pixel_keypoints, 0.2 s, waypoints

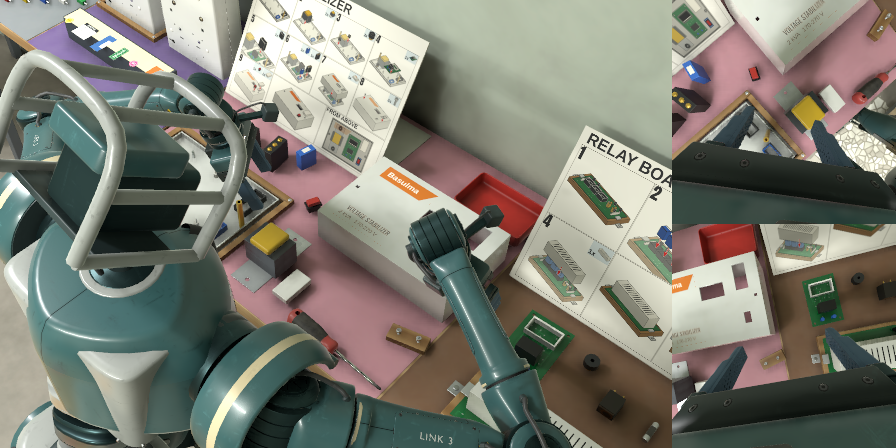R 192 90 1294, 28 35 89, 75 50 -44, 110. L -133 -69 1469, 38 62 68, -10 76 -64, 80. Base. Camera 1214, 0 -65 -76

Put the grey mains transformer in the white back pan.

R610549500590553500658620500 L393380504411488500434429498
